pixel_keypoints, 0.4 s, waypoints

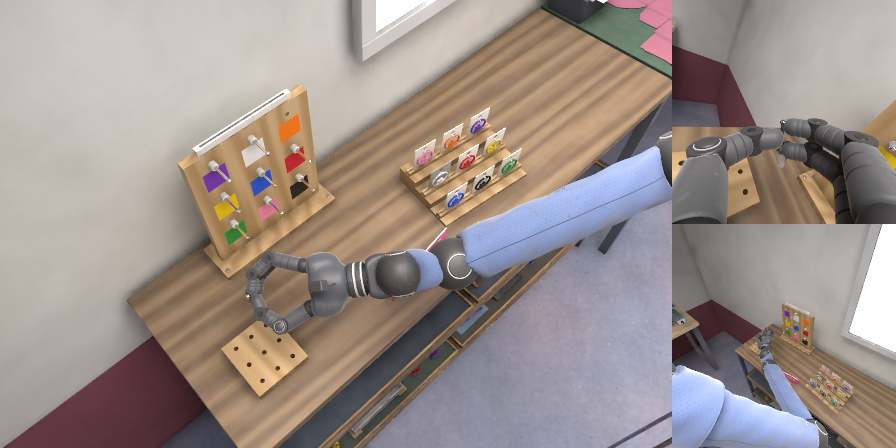R -150 126 1020, -97 16 18, -14 -98 14, 0, tips 0 -11 159, 15 9 160, -15 9 160. Base. Camera 1069, -5 -55 -83

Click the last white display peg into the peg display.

R495496481439551489433537482t500512492i500490495m500491495 B500500500
